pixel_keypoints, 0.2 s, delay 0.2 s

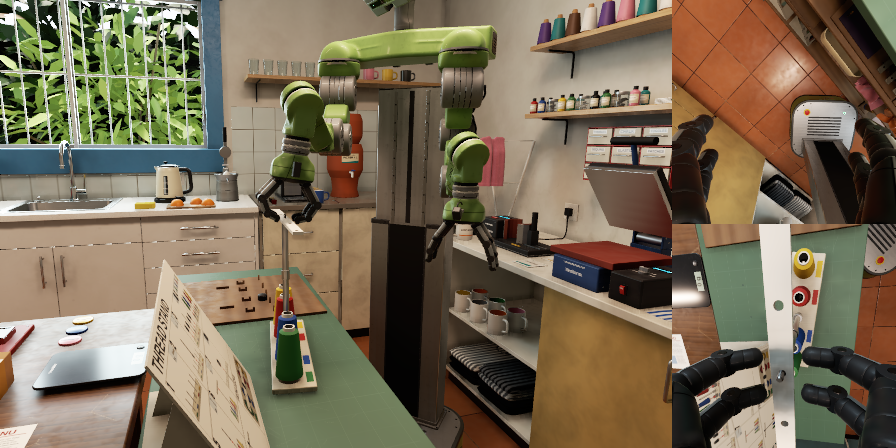R -110 -3 975, -15 98 15, 95 11 28, 31, tips 18 -24 130, 18 23 130, -18 23 130, -18 -23 130. L 299 84 1072, -1 98 18, -88 -9 47, 126, tips 18 74 147, 18 -74 147, -18 -74 147, -18 74 147. Base. Camera 484, 1 -98 -18

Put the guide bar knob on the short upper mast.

R457412499435492498461496500t500498500i500503500m500503500r500498500 L626477500 B500500500
